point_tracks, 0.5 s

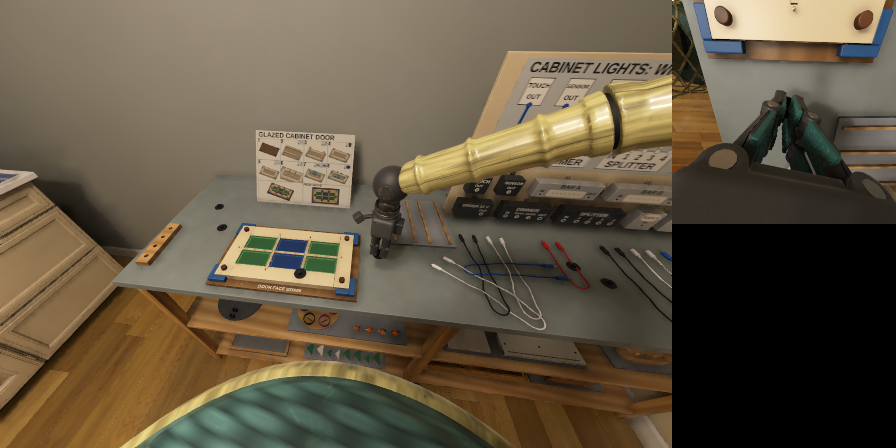R 131 78 676, 1 73 68, 38 -63 68, 7. Base. Camera 619, 0 -73 -68
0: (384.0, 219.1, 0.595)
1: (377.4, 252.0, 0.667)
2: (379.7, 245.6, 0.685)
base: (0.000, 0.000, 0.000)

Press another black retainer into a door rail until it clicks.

0: (343.9, 220.0, 0.625)
1: (341.9, 250.5, 0.700)
2: (344.2, 246.0, 0.713)
